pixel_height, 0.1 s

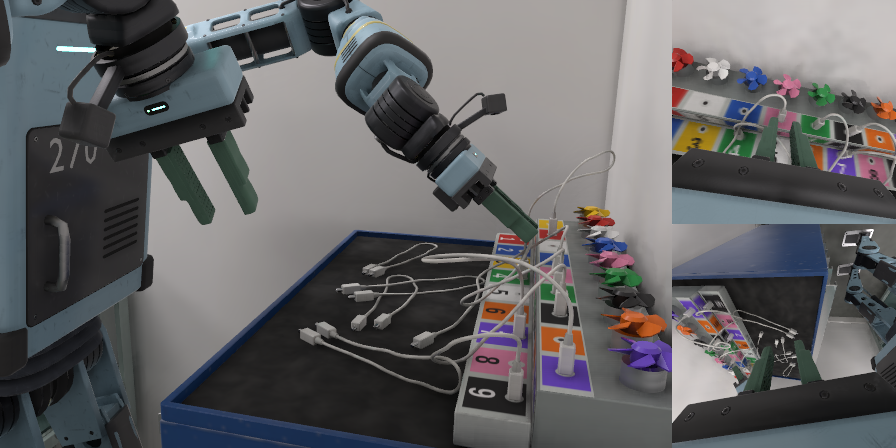R -94 112 530, 32 86 39, -95 27 17, 30. L 233 191 760, 73 65 -22, -29 0 -96, 18. Base. Camera 310, 0 24 97, 100 0 0

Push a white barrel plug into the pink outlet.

R224201198500500500500 L504209142491495516512 B500500500
